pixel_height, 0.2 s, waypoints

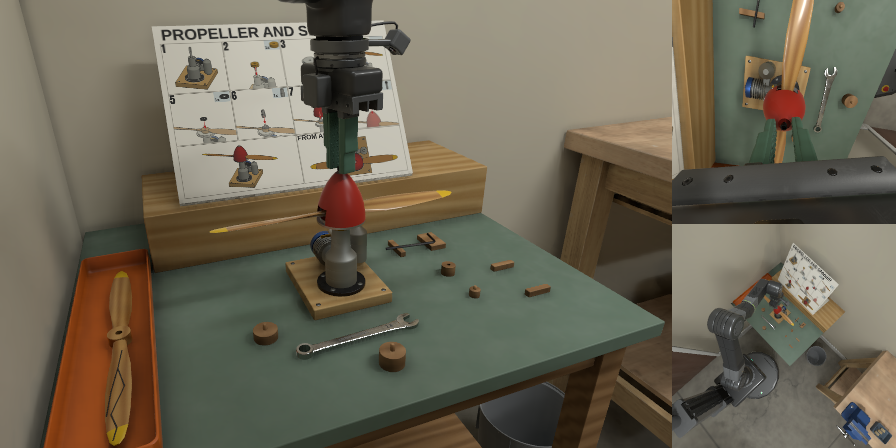R 4 189 607, 0 100 0, 59 0 -81, 18. Base. Camera 396, -1 42 91, 100 1 0

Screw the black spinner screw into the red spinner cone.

R339160207500444500500 B500500500
